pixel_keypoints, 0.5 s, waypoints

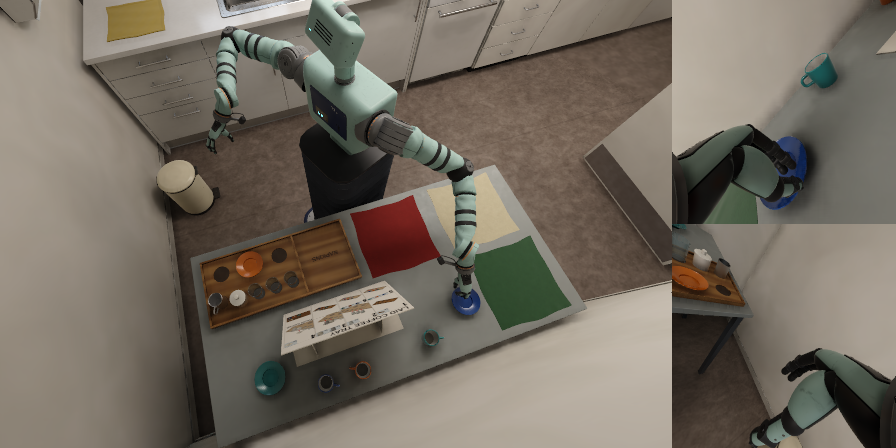R -458 -319 1240, 2 40 92, -75 61 -25, 72, tips 13 -3 105, 18 81 105, 3 82 106. L 464 253 1168, 3 44 90, -26 -86 43, 12, tips 13 -24 105, 17 -48 107, 4 -51 105. Base. Camera 2066, -2 -40 -92

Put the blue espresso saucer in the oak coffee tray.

R376351500397372501376392499t500500500i500500500m500500500 L633587498616582510627618486t500533499i500462499m500464500 B500500500
